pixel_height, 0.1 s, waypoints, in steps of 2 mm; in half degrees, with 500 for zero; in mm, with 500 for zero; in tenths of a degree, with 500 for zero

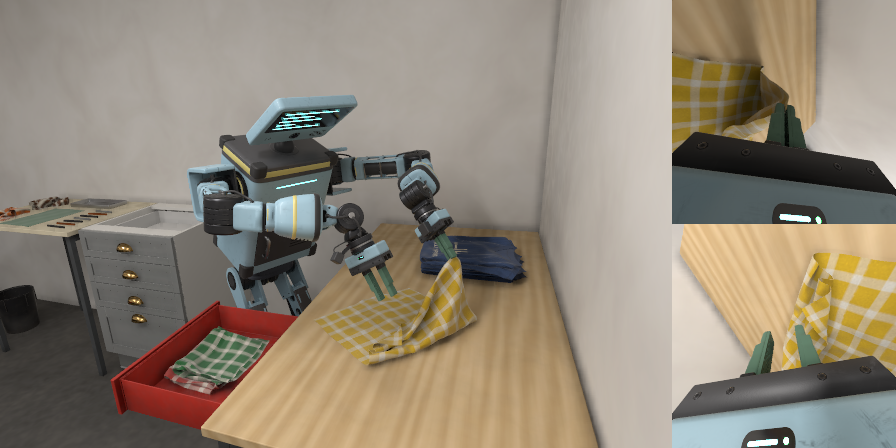R 101 468 942, 41 85 -33, -68 52 51, 31. L 305 442 1113, 39 73 -55, 42 -68 -60, 2. Base. Camera 1448, -1 29 96, 100 5 0

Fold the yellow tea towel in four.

R386298481508485513500 L450254503500500500498 B500500500
